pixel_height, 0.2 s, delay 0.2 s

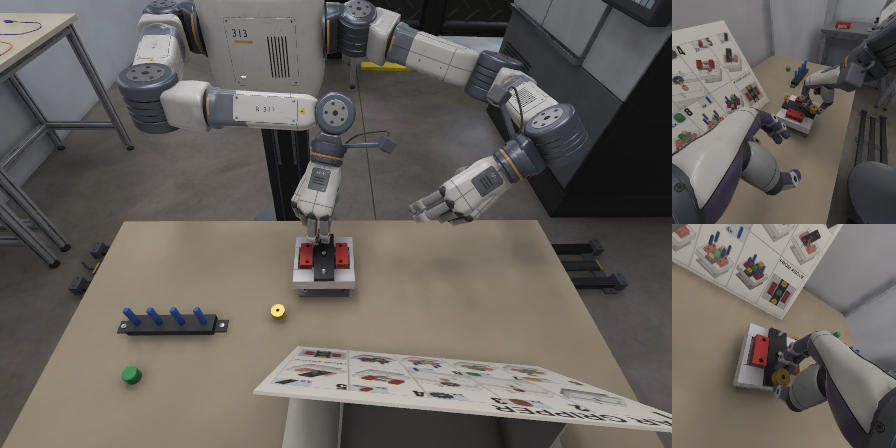R -16 514 443, 0 100 0, -31 0 -95, 16, tips 12 31 124, 24 61 124, 6 63 125, -10 43 56, -22 41 51. L 174 440 453, -41 82 40, 69 0 72, 47, tips 15 -16 124, 23 -78 125, 6 -78 125, -10 -40 66, -21 -39 60. Camera 607, 1 74 67, 100 -1 0

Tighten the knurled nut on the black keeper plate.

R323231094500488500487t500500500i500499500m500499501r500500500l501499500 L426201167500500500501t500500500i500499500r500500499l500500500
